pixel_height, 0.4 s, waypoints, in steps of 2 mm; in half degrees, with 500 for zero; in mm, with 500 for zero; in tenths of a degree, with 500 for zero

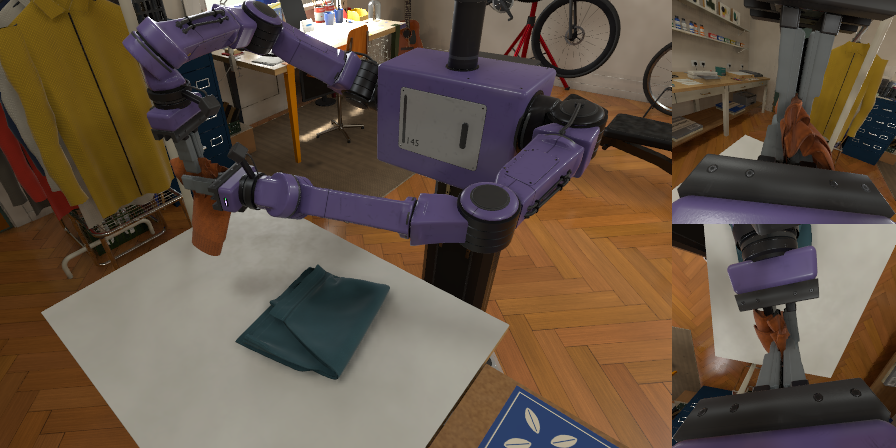R -285 372 697, 2 100 6, -35 6 -94, 8. L -301 409 700, -94 0 35, 35 0 94, 10. Base. Camera 1567, -3 60 80, 100 5 0

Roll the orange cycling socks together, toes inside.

R194163597500500500516 L191180579500499500490 B500500500
